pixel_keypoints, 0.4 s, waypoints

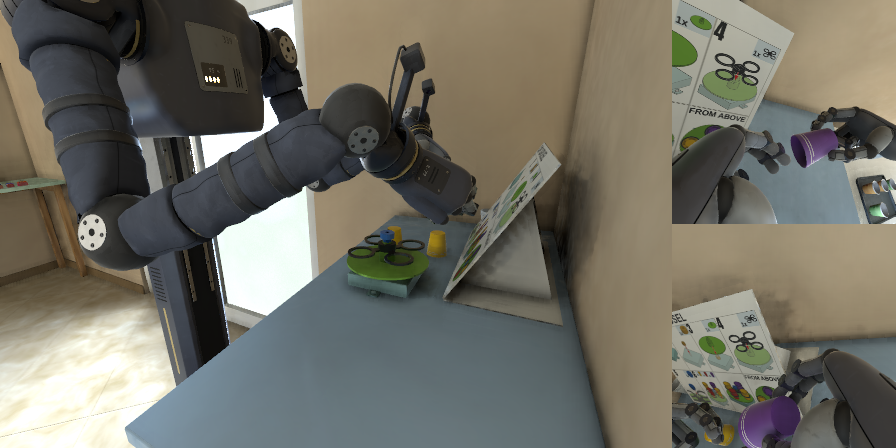R 157 -46 491, 20 15 97, 88 42 -25, 32, tips 15 24 124, 24 71 125, 6 71 125, -10 43 56, -22 42 51. L 146 -92 602, -63 55 -55, -77 -51 37, 64, tips 15 -7 124, 23 -86 125, 6 -86 125, -10 -40 66, -21 -39 60. Base. Camera 336, -4 -95 -30

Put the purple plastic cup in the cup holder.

R581429534576428516597447525t501512497i498494498m500493498r500500500l500500500 L601393515564397472597433493t500500500i500500500m500500500r500500500l500500500 B500500500
